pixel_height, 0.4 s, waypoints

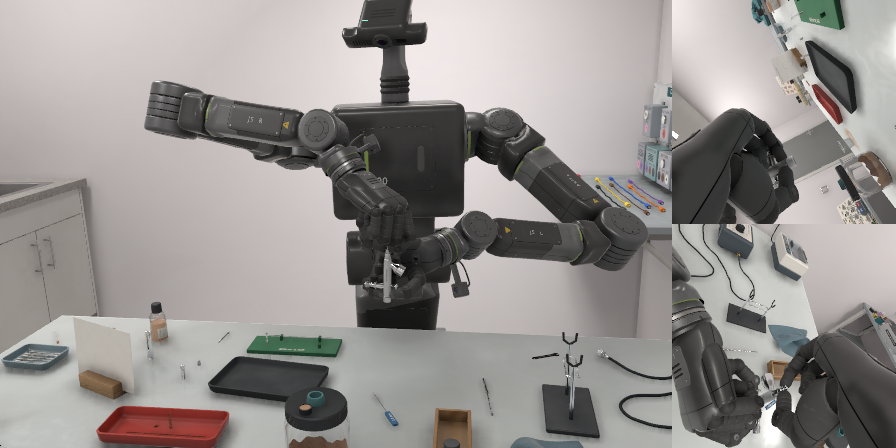R 70 286 930, 3 100 -5, 76 -5 -65, 0, tips 16 36 106, 19 54 107, 7 44 63, -10 42 56, -22 41 51. L 62 351 926, -37 22 -90, 92 0 -38, 0, tips 18 -35 106, 19 -55 108, 7 -45 62, -11 -43 55, -23 -42 51. Base. Camera 502, -1 24 97, 100 4 0

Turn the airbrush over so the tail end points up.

R387255216500500500500t500499500i500501500m500500500r499500500l500500500 L383294151500500500500t502480488i505520482m500500499r500500500l501500499 B500500500
